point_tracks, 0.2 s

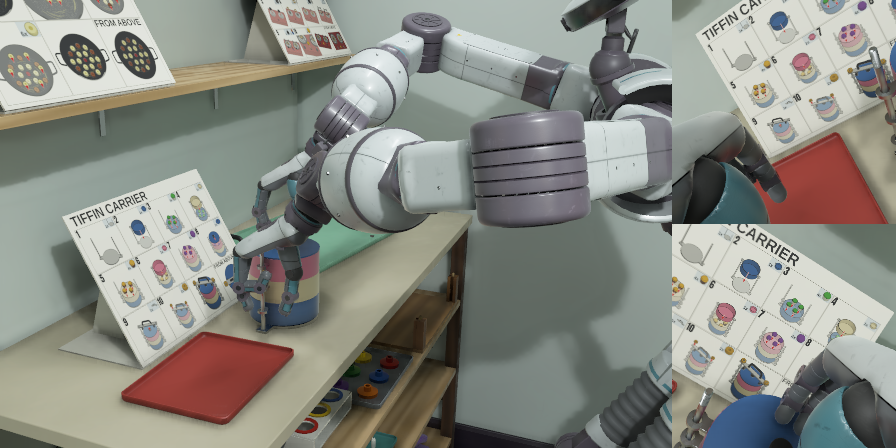R -107 14 1483, -2 97 25, -92 -11 38, 44, tips 21 26 153, 30 90 155, 6 89 154. L -120 135 1260, -2 96 29, 97 8 -22, 28, tips 21 -25 153, 22 -91 155, 9 -54 93. Base. Camera 635, 1 -96 -29
0: (281.7, 171.3, 1.454)
1: (295.8, 231.9, 1.471)
2: (267.8, 228.2, 1.495)
3: (0.021, 0.026, 0.153)
4: (0.030, 0.090, 0.155)
5: (0.006, 0.089, 0.154)
10: (264.1, 234.8, 1.225)
11: (278.2, 303.1, 1.254)
12: (251.8, 300.1, 1.265)
13: (0.021, -0.025, 0.153)
14: (0.022, -0.091, 0.155)
15: (0.009, -0.054, 0.093)
base: (0.000, 0.000, 0.000)

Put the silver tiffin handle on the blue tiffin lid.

0: (283.5, 155.6, 1.456)
1: (297.7, 215.8, 1.476)
2: (270.3, 213.2, 1.495)
3: (0.021, 0.028, 0.154)
4: (0.030, 0.088, 0.155)
5: (0.006, 0.088, 0.155)
10: (264.3, 234.6, 1.225)
11: (278.4, 302.9, 1.254)
12: (251.9, 299.9, 1.265)
13: (0.021, -0.024, 0.153)
15: (0.009, -0.054, 0.092)
